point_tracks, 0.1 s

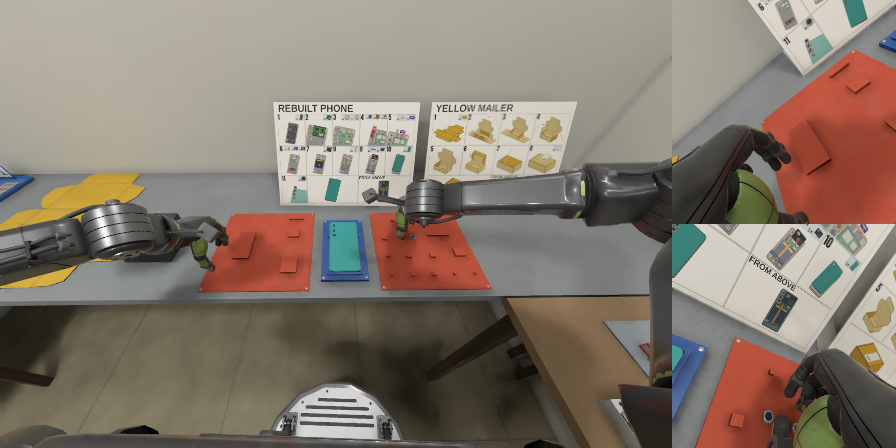R 176 12 619, 1 67 74, 27 -71 65, 10, tips 17 30 106, 18 65 107, 6 43 75, -10 40 66, -21 39 59. L -278 68 519, 1 69 73, 2 73 -69, 54, tips 15 -12 125, 23 -82 126, 7 -81 125, -10 -41 66, -22 -39 60. Base. Camera 486, 0 -69 -73
0: (408.7, 193.9, 0.531)
1: (398.0, 231.3, 0.610)
2: (399.0, 223.5, 0.629)
3: (0.017, 0.030, 0.106)
4: (0.018, 0.065, 0.107)
5: (0.006, 0.043, 0.075)
6: (-0.010, 0.040, 0.066)
7: (-0.021, 0.039, 0.059)
10: (190.3, 215.5, 0.432)
11: (208.9, 266.1, 0.494)
12: (220.3, 240.0, 0.545)
13: (0.015, -0.012, 0.125)
14: (0.023, -0.082, 0.126)
15: (0.007, -0.081, 0.125)
16: (-0.010, -0.041, 0.066)
17: (-0.022, -0.039, 0.060)
base: (0.000, 0.000, 0.000)

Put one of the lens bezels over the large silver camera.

0: (407.1, 198.4, 0.539)
1: (396.7, 234.8, 0.618)
2: (397.7, 226.8, 0.638)
3: (0.017, 0.029, 0.106)
5: (0.006, 0.044, 0.075)
6: (-0.010, 0.040, 0.065)
10: (190.3, 215.5, 0.432)
11: (208.9, 266.0, 0.494)
12: (220.2, 240.0, 0.545)
13: (0.015, -0.013, 0.125)
14: (0.023, -0.081, 0.126)
15: (0.007, -0.082, 0.125)
17: (-0.021, -0.039, 0.060)
